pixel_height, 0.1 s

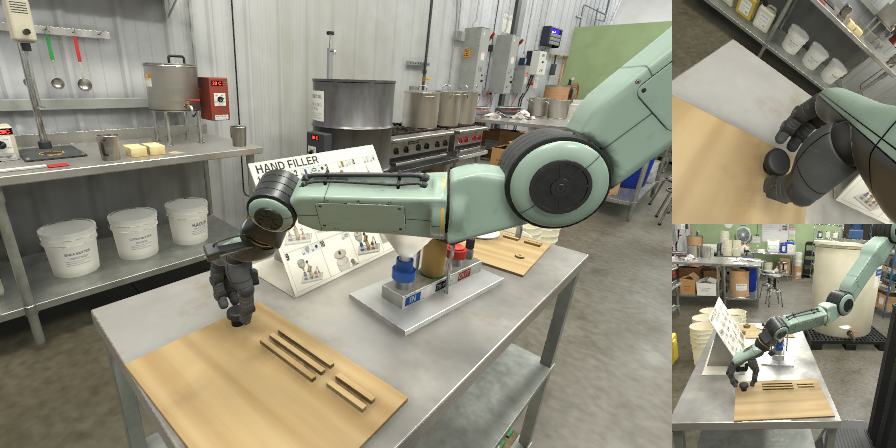R -172 392 594, 0 100 0, -63 0 77, 47, tips 20 23 149, 31 89 150, 8 89 150, -13 49 80. Base. Camera 437, 1 36 93, 100 -3 0

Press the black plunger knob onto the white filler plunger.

R236308038500499500492t500504500i500495500m500495500r500500499 B500500500
